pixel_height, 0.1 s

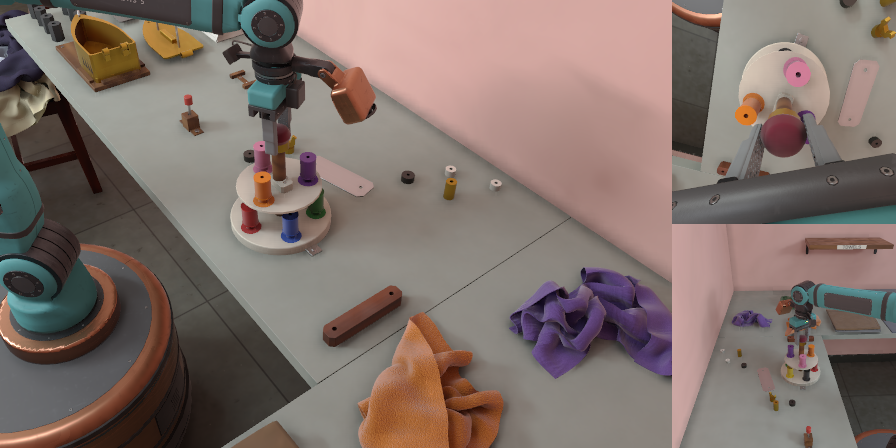R -82 629 872, 0 100 -1, 34 1 94, 44. Base. Camera 817, 2 69 73, 100 -3 0

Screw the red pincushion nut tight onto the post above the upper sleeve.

R276137189500573499490
